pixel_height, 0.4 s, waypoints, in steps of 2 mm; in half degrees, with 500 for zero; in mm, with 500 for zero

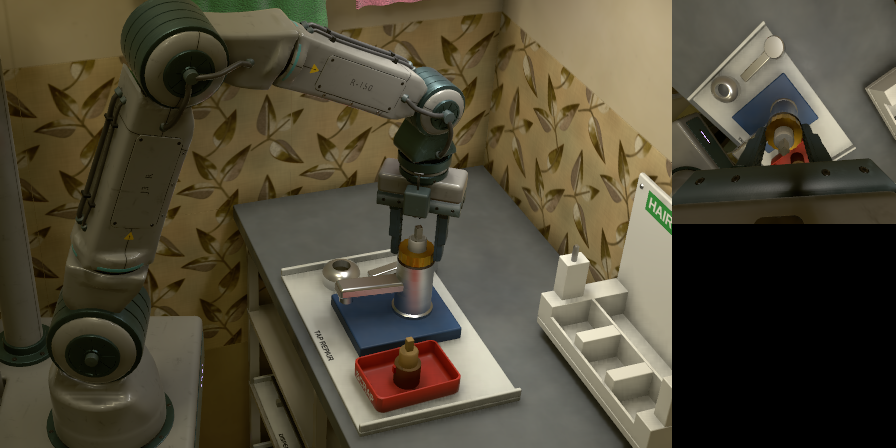R 136 879 1239, 0 100 1, 97 0 -26, 48. Camera 1853, 2 56 83, 100 -3 0

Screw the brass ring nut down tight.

R416246486500612501490
